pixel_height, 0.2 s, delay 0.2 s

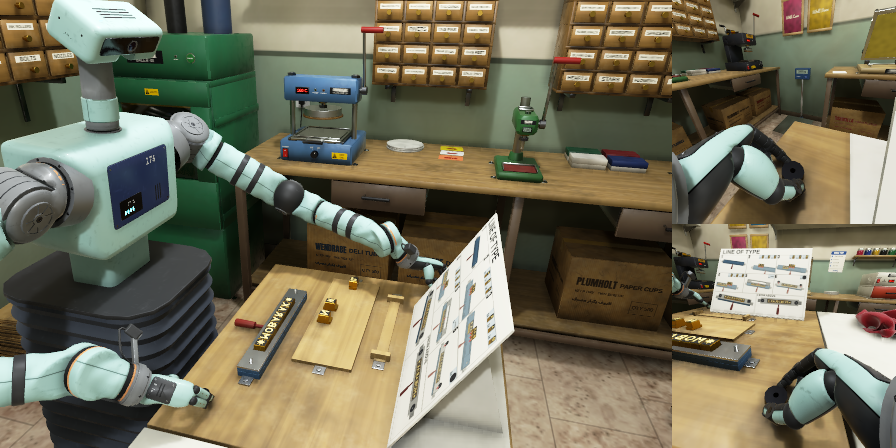R -233 620 639, 28 74 61, 91 0 -41, 12, tips 14 20 104, 13 54 105, 5 37 60. L 279 619 988, 36 74 -56, -84 0 -55, 12, tips 13 -21 105, 13 -55 106, 5 -37 60. Base. Camera 631, 1 40 92, 100 -1 0

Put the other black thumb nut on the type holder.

R199383038500500500488t499506499i500495499m500500497 L445284037500500500488t500493498i500507498m500500497 B500500500
